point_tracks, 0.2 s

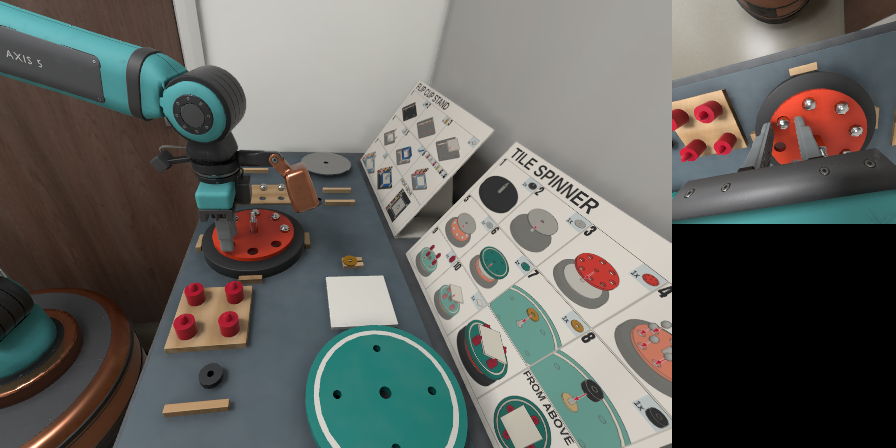R -186 22 544, -7 80 59, -12 -60 79, 30. Base. Camera 422, 7 -80 -59
0: (217.8, 174.1, 0.473)
1: (225.8, 245.3, 0.524)
2: (230.0, 227.1, 0.564)
base: (0.000, 0.000, 0.000)

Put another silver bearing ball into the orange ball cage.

0: (220.8, 154.9, 0.478)
1: (228.3, 227.3, 0.529)
2: (232.3, 210.5, 0.569)
